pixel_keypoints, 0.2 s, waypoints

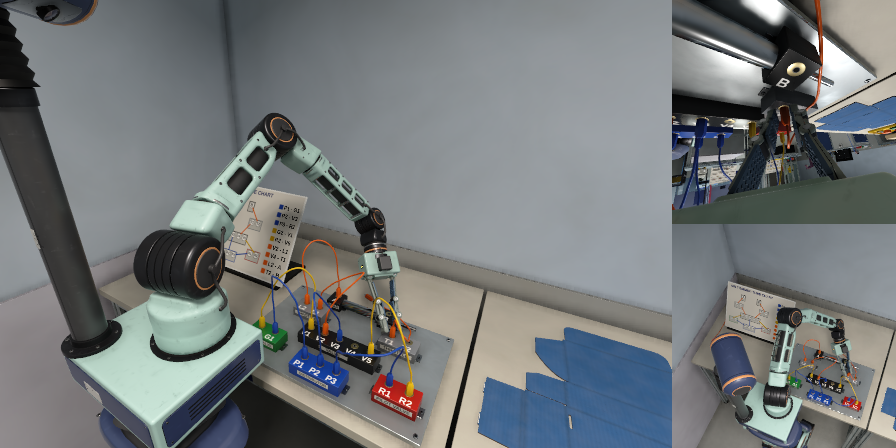R 138 253 818, 15 93 -35, 96 -5 28, 22. Base. Camera 617, 2 -92 -39

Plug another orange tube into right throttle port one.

R543577500544649498562645501 B500500500
